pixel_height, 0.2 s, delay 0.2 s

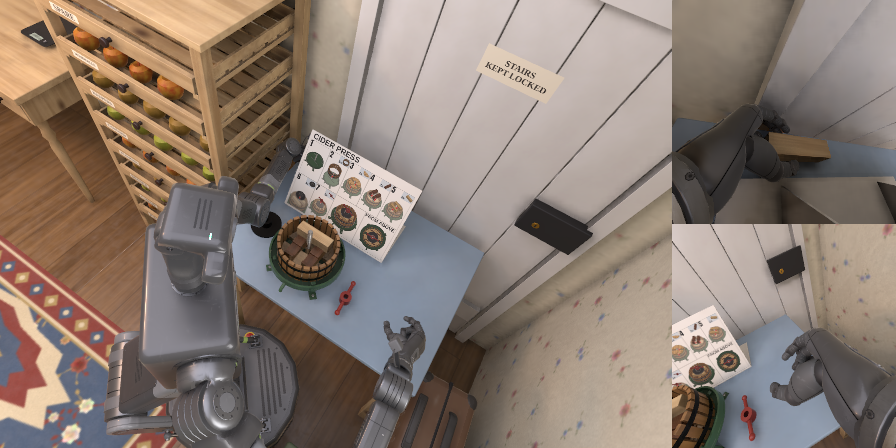R 293 1006 359, -23 57 79, 96 0 28, 25, tips 15 19 124, 15 75 125, 7 43 74, -10 40 66, -21 39 59. L 158 1194 1029, 75 51 -42, -37 -21 -90, 46, tips 15 -16 124, 24 -77 126, 7 -78 125, -10 -41 66, -21 -39 60. Base. Camera 1225, 11 83 54, 99 -13 0

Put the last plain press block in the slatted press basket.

R396321219500500500499t500500500i500500500m500500499r500500499l501500500 L336170031500500500484t500493500i500511500m500508500r500500500l500500500 B500500500
